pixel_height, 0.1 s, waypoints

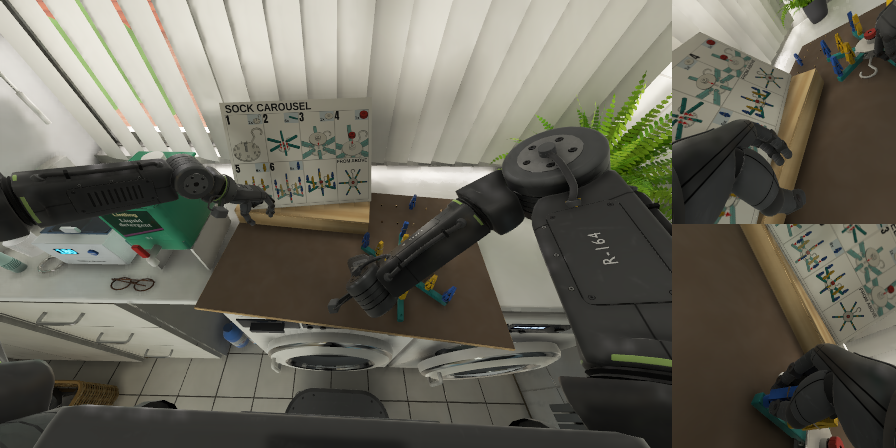R 63 535 269, 20 98 7, -23 -3 97, 5, tips 12 29 104, 19 46 106, 5 48 105, -9 36 47, -18 35 43. L -199 440 402, 0 100 0, -73 0 -68, 36, tips 12 -15 104, 20 -63 105, 6 -64 105, -8 -34 55, -18 -33 50. Base. Head 2 49. Camera 584, 0 76 65, 100 0 0

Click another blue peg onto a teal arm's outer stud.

R359278050499499500495t505521491i499488495m499491496r501499500l501499501 L260216144500500500499t500500500m500500500r500500500l500500499 B500500500 E499500
